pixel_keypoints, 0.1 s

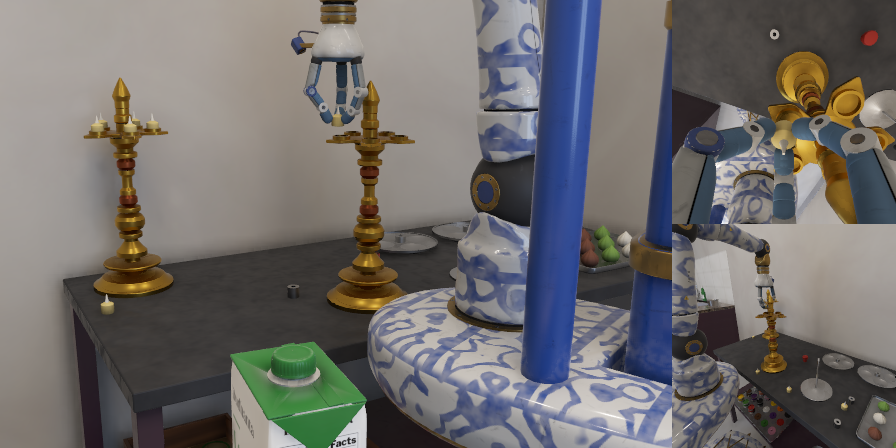R 3 -185 1203, -1 97 23, 93 -7 35, 18, tips 0 -17 146, 14 8 146, -15 9 146. Base. Camera 443, 0 -97 -24

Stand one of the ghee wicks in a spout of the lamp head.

R505231502499340504511339500t500502499i496498498m504498498 B500500500
